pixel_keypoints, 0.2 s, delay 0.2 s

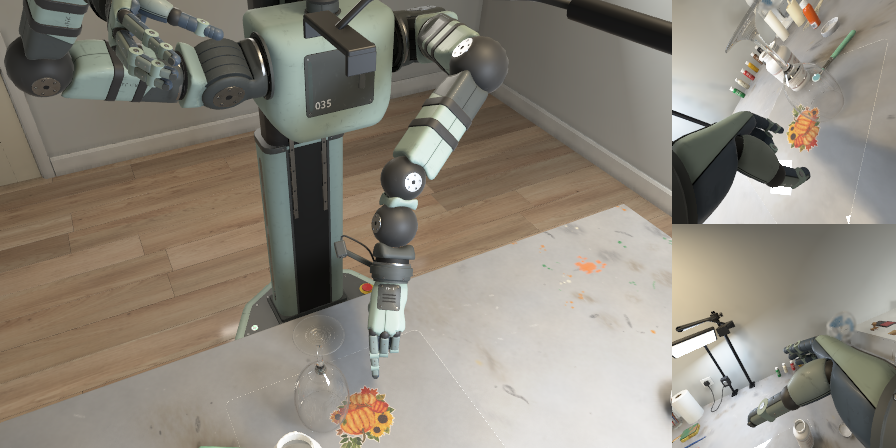R -146 -181 590, 89 45 0, -27 55 -79, 81, tips 13 -10 103, 18 89 104, 3 90 105, -11 90 102. L 65 199 915, -2 81 58, 10 -58 81, 38, tips 13 -10 105, 13 -85 105, 5 -36 62, -9 -34 55. Camera 804, -1 -77 -63

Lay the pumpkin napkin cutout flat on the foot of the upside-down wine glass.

R254157500380214500334258500 L542608501538672499537711503t500499500i500500500m500500500r500500500
